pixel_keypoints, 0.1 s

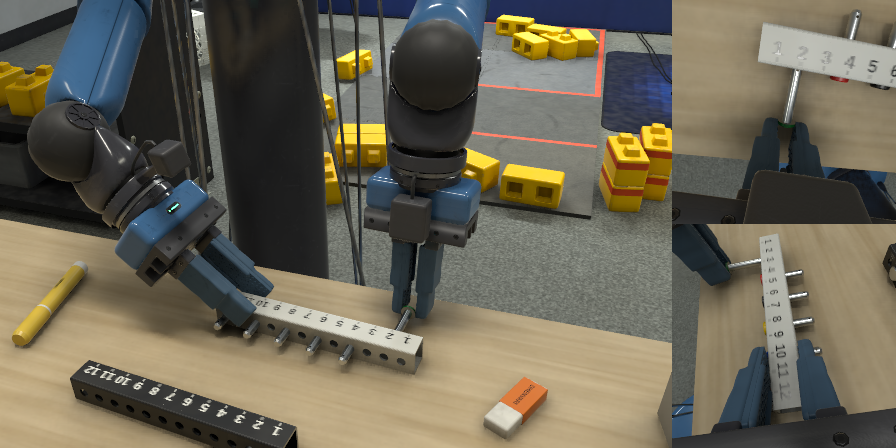R -84 71 659, 74 67 4, -40 49 -78, 25. L 75 73 668, -4 93 37, -92 -18 36, 13. Camera 427, -3 -86 -52

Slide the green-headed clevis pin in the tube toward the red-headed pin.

R318484500417600486407618515 L585440493564613490584620496
